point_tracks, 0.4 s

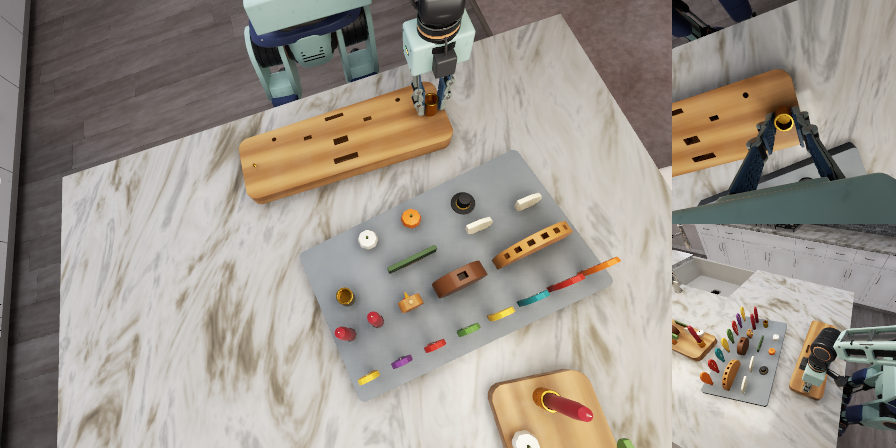R 186 -240 718, 18 31 93, 96 -25 -10, 29. Camera 700, -17 -31 -94
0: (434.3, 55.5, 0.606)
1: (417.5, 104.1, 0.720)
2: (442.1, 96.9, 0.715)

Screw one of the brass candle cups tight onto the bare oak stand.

0: (434.3, 55.5, 0.606)
1: (413.9, 105.1, 0.721)
2: (445.8, 95.9, 0.715)
